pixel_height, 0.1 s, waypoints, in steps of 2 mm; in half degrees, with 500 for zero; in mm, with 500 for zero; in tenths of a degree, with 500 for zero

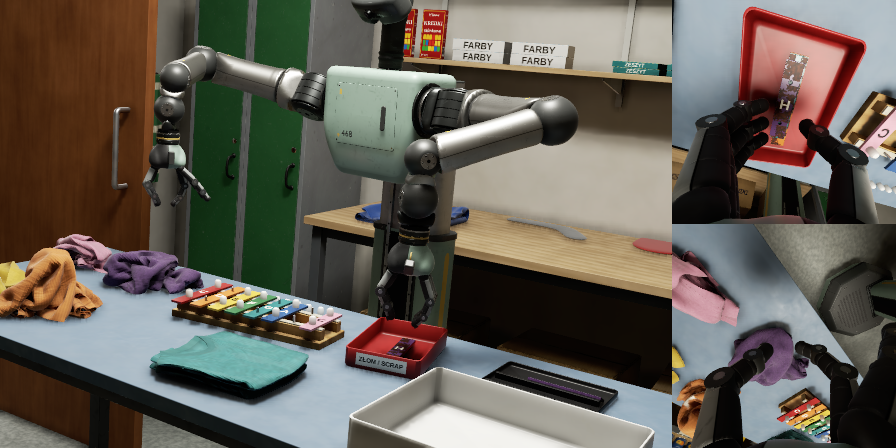R -409 395 2173, 0 100 0, 93 0 37, 24, tips 0 -22 145, 23 102 129, 0 20 147, -23 102 129. L 174 489 1632, -3 100 0, -98 -2 21, 35, tips 0 27 145, 23 -25 147, 0 -25 147, -23 -26 147. Base. Camera 1380, 1 19 98, 100 -8 0

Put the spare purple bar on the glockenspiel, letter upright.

R165199493500499500501t500499500i500500500m500501501r500500500 L410311449500478502501t500501500i500500499m500500499r500500499 B500501500
